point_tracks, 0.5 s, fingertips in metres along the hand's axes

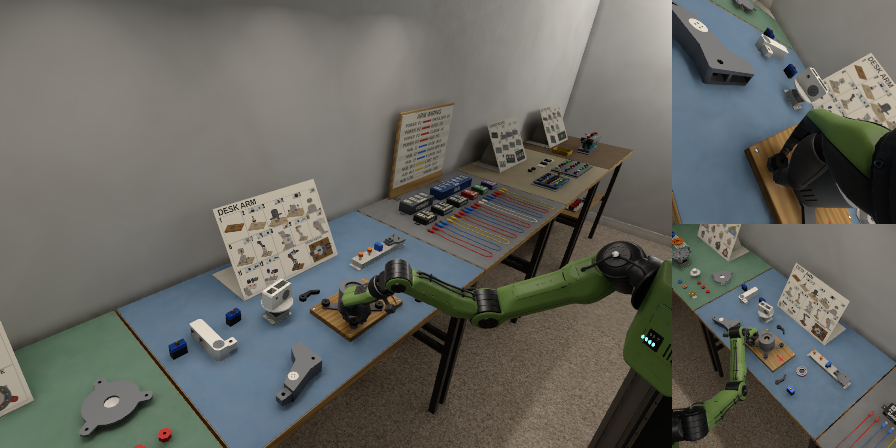R 53 274 1175, 0 77 63, -96 -17 20, 12, tips 13 28 125, 15 65 126, 6 45 70, -10 41 63. Base. Camera 826, 6 -88 -46
0: (354.7, 290.5, 1.099)
1: (358.7, 319.7, 1.172)
2: (348.0, 317.3, 1.178)
3 thumb: (0.013, 0.028, 0.125)
4 index: (0.015, 0.065, 0.126)
5 middle: (0.006, 0.045, 0.070)
6 ring: (-0.010, 0.041, 0.063)
base: (0.000, 0.000, 0.000)

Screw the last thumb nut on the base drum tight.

0: (354.7, 290.6, 1.099)
1: (358.7, 319.8, 1.171)
2: (347.9, 317.4, 1.178)
3 thumb: (0.000, 0.029, 0.124)
4 index: (0.030, 0.062, 0.126)
